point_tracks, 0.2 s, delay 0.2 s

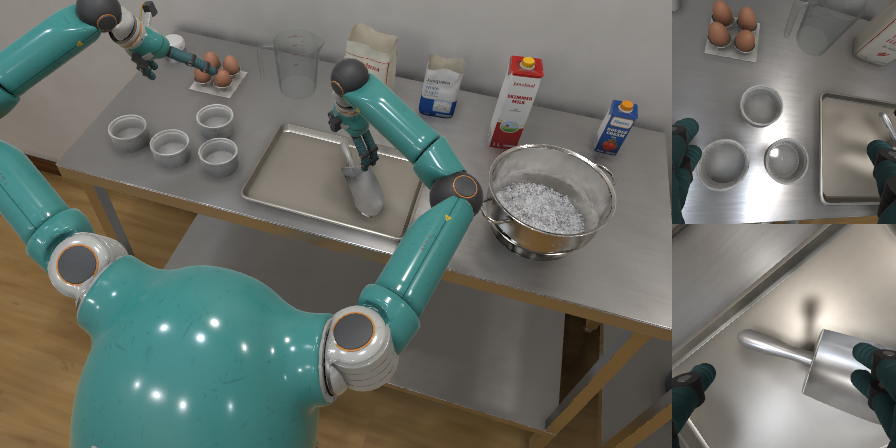R 35 -179 1271, 4 40 91, 61 71 -34, 108, tips 0 -63 146, 12 61 147, -12 61 147. L -325 -321 1175, 33 18 93, 93 9 -35, 126, tips 0 75 145, 12 -74 147, -12 -74 147. Camera 1866, 2 -63 -78
0: (349.6, 112.7, 1.162)
1: (333.0, 125.2, 1.293)
2: (368.2, 162.9, 1.250)
3: (0.000, -0.063, 0.146)
4: (0.012, 0.061, 0.147)
5: (-0.012, 0.061, 0.147)
10: (141.6, 41.4, 1.064)
11: (208.9, 68.9, 1.150)
12: (150.3, 69.0, 1.201)
13: (0.000, 0.075, 0.145)
14: (0.012, -0.074, 0.147)
15: (-0.012, -0.074, 0.147)

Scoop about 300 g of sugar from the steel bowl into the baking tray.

0: (348.3, 109.7, 1.163)
1: (333.4, 123.3, 1.296)
2: (366.2, 161.8, 1.248)
10: (141.7, 41.4, 1.064)
11: (208.9, 68.9, 1.150)
12: (150.4, 69.0, 1.201)
